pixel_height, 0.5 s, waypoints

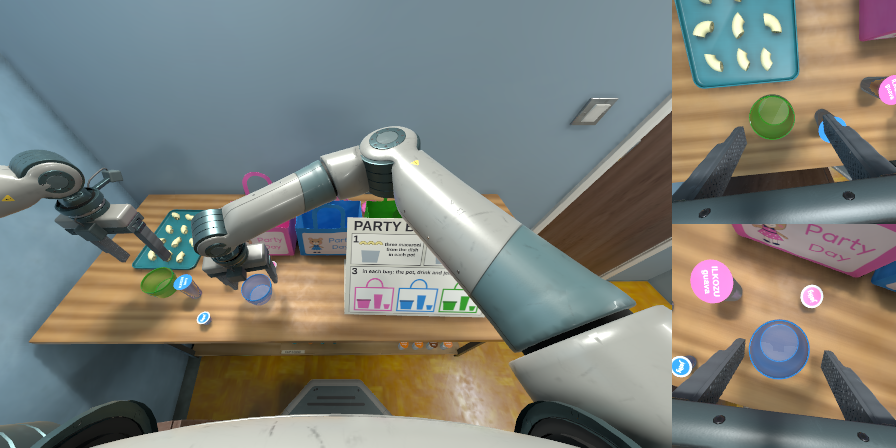R -222 573 290, -2 99 14, 98 -1 18, 96. L -502 499 325, 0 100 0, 100 0 4, 97. Base. Head 0 49. Camera 661, 0 75 66, 100 0 0

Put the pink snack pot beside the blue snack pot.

R303246221496510500500 L192198283500484500503 B500500500
